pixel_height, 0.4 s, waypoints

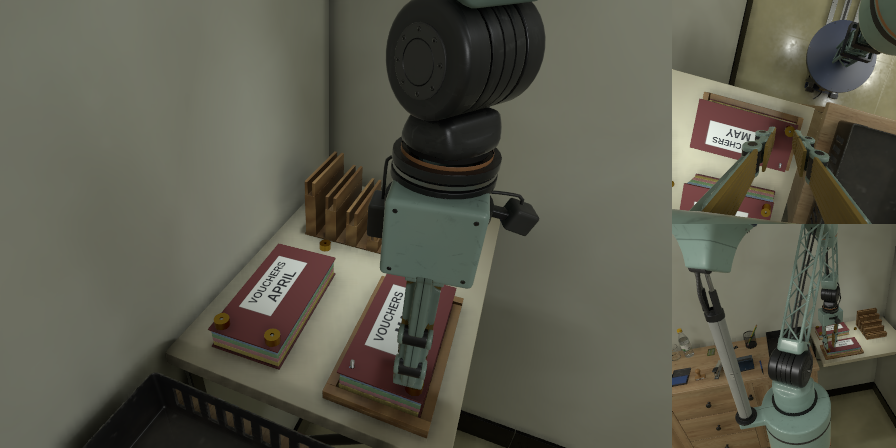R 93 418 340, 0 100 0, -27 0 -96, 35. Camera 510, 0 57 83, 100 -1 0

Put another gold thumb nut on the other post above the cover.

R379292098500445500502
